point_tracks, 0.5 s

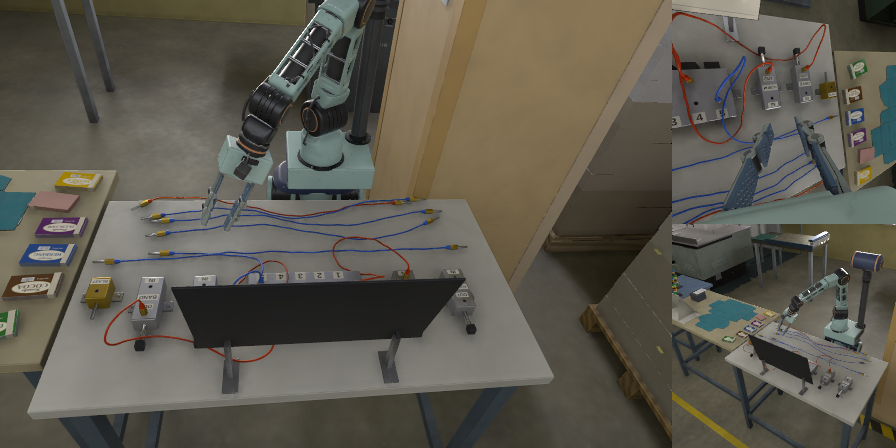R -259 -13 983, -48 77 42, -83 -24 -49, 40. Base. Camera 1809, 9 -73 -68
0: (238.2, 172.3, 0.932)
1: (230.1, 220.3, 0.998)
2: (203.9, 213.5, 0.968)
base: (0.000, 0.000, 0.000)

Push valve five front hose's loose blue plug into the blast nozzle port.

0: (206.9, 171.5, 0.930)
1: (195.4, 212.3, 1.008)
2: (170.4, 210.1, 0.964)
